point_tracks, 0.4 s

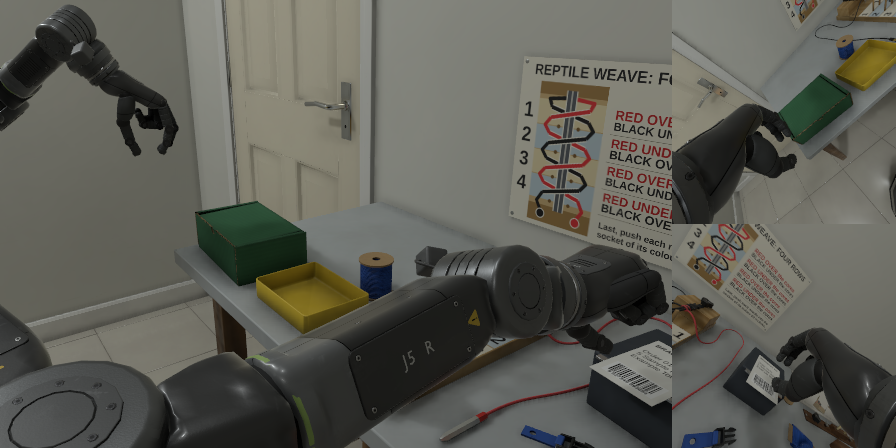R 282 104 576, 54 67 52, 65 -72 25, 26, tips 15 26 124, 24 67 125, 6 68 125, -10 40 66, -21 39 60. L -335 -138 1017, 1 94 35, -92 14 -37, 28, tips 15 -26 124, 24 -68 125, 7 -69 125, -10 -40 66, -21 -39 60. Base. Camera 440, -1 -94 -34
0: (575.5, 249.8, 0.513)
1: (600.9, 343.2, 0.570)
2: (624.8, 308.6, 0.581)
3: (0.015, 0.026, 0.124)
4: (0.024, 0.067, 0.125)
5: (0.006, 0.068, 0.125)
6: (-0.010, 0.040, 0.066)
7: (-0.021, 0.039, 0.060)
10: (139.6, 77.3, 0.975)
11: (134.0, 147.4, 1.008)
12: (161.8, 144.9, 1.026)
13: (0.015, -0.026, 0.124)
14: (0.024, -0.068, 0.125)
15: (0.007, -0.069, 0.125)
16: (-0.010, -0.040, 0.066)
17: (-0.021, -0.039, 0.060)
base: (0.000, 0.000, 0.000)

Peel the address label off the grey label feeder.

0: (575.6, 257.1, 0.517)
1: (600.7, 349.2, 0.574)
2: (624.6, 314.6, 0.585)
4: (0.024, 0.067, 0.126)
7: (-0.021, 0.039, 0.059)
10: (140.0, 77.5, 0.976)
11: (134.3, 147.6, 1.009)
12: (162.2, 145.1, 1.026)
